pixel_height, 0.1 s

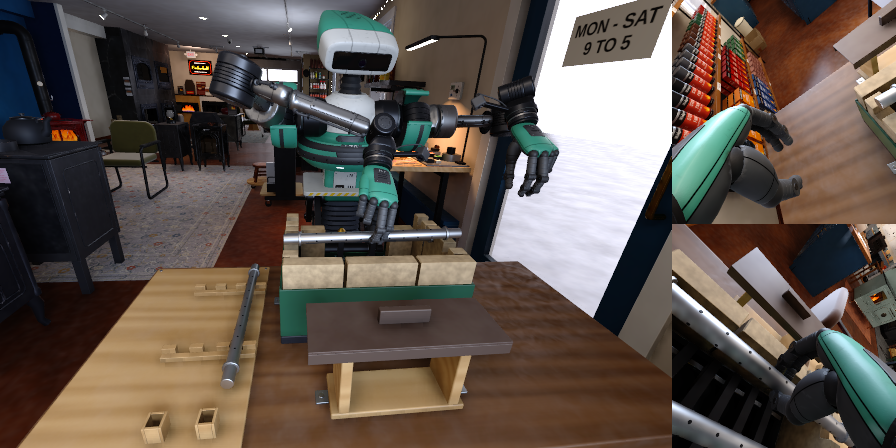R 92 261 581, -17 99 -1, 12 1 -99, 16, tips 16 32 123, 24 63 125, 7 63 124, -10 43 55, -22 41 51. L 412 169 665, -1 100 0, -15 0 99, 38, tips 15 -20 124, 24 -73 125, 7 -73 125, -10 -40 66, -22 -39 60. Base. Camera 455, 2 38 92, 100 -4 0

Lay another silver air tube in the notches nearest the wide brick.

R374238183499499503485t501515495i499493498m499493497r500499500l500500500 L517186287500500500501t500500500i500500500m500500500r500500500l500500500 B500500500
